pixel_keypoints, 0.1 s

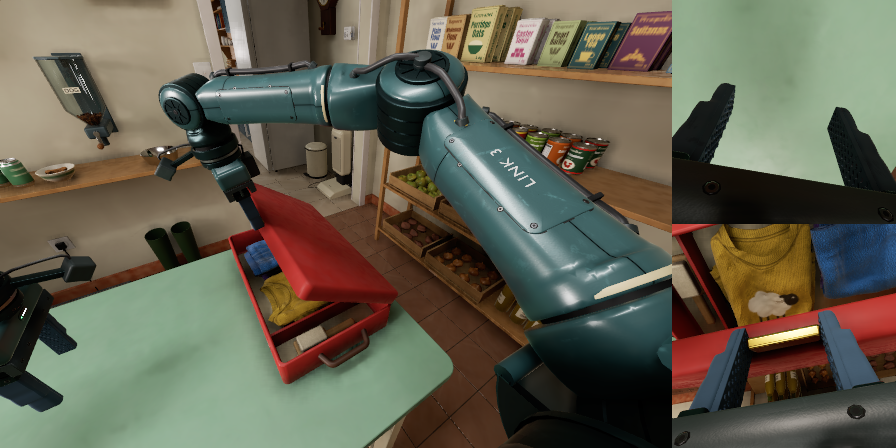R -162 -17 489, 18 73 66, -51 -50 70, 50. L -373 194 335, 0 82 58, 50 50 -70, 70. Base. Head -26 35. Camera 521, 0 -81 -58

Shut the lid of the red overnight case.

R383414505417507511408482502 L150634499 B500500500 E501500
